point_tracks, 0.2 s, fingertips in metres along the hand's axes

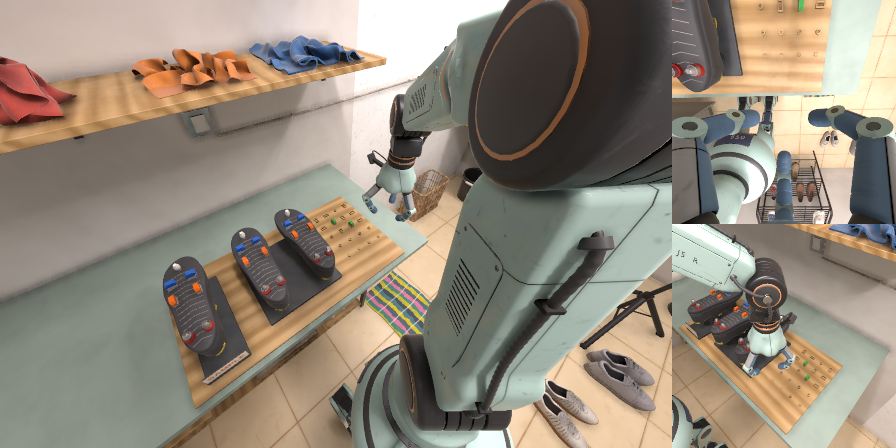R 143 -39 615, -1 66 75, 99 -7 8, 60, tips 0 -38 139, 33 19 139, -33 19 140. Base. Camera 714, 0 -67 -75
0: (396.5, 172.4, 0.526)
1: (372.9, 209.7, 0.612)
2: (401.3, 207.8, 0.619)
3 thumb: (0.000, -0.038, 0.139)
4 index: (0.033, 0.019, 0.139)
5 middle: (-0.033, 0.019, 0.140)
base: (0.000, 0.000, 0.000)

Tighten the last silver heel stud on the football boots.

done
